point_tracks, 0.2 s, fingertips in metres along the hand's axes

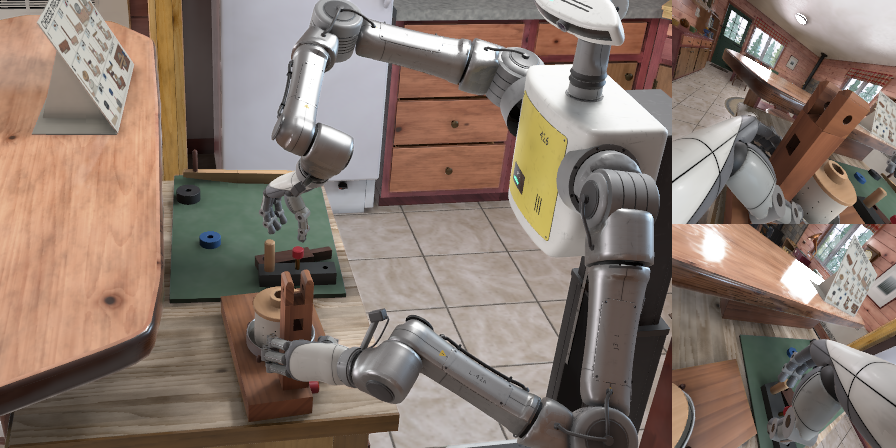R -96 13 1846, 5 84 53, -78 -30 55, 52, tips 13 17 134, 25 84 135, 7 85 135, -12 85 132. L -66 204 1641, -23 -10 97, 97 -6 22, 72, tips 11 -7 134, 25 -95 135, 6 -95 135, -12 -96 131. Base. Camera 1163, 5 -85 -52
0: (281.1, 176.7, 1.782)
1: (299.9, 235.3, 1.826)
2: (272.5, 224.3, 1.866)
3 thumb: (0.013, 0.017, 0.134)
4 index: (0.025, 0.084, 0.135)
5 middle: (0.007, 0.085, 0.135)
6 ring: (-0.012, 0.085, 0.132)
10: (310.9, 356.3, 1.525)
11: (322.7, 337.4, 1.651)
12: (271.1, 342.2, 1.631)
13 thumb: (0.011, -0.007, 0.134)
14 index: (0.025, -0.095, 0.135)
15 middle: (0.006, -0.095, 0.135)
16 ring: (-0.012, -0.096, 0.131)
base: (0.000, 0.000, 0.000)

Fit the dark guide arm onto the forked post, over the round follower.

0: (279.5, 171.7, 1.837)
1: (299.3, 228.8, 1.879)
2: (276.9, 216.8, 1.926)
3 thumb: (0.013, 0.016, 0.133)
10: (310.9, 356.1, 1.525)
11: (322.7, 337.3, 1.652)
12: (271.2, 342.1, 1.631)
13 thumb: (0.012, -0.007, 0.133)
14 index: (0.025, -0.095, 0.136)
